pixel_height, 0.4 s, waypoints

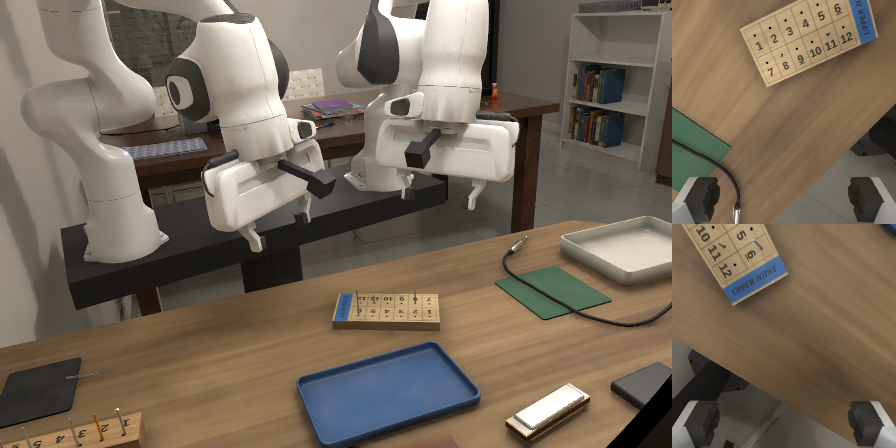R -99 280 670, 13 99 -6, -59 2 -81, 80. L 132 267 723, -13 98 -16, -85 -3 53, 80. Camera 421, -3 38 92, 100 7 0

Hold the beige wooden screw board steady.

R312243118490457484500 L429224130487552509500
